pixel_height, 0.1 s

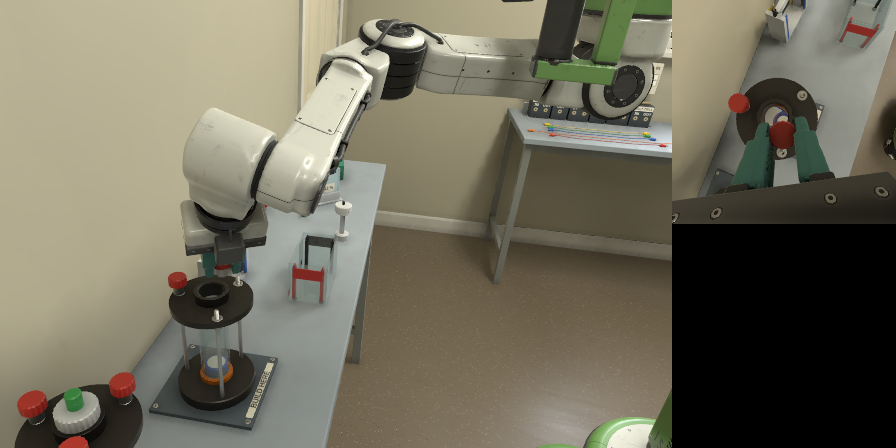R -135 370 581, -17 87 47, 94 0 34, 24. Base. Camera 619, 2 46 89, 100 -5 0

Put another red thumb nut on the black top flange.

R213280235500499500494 B500500500
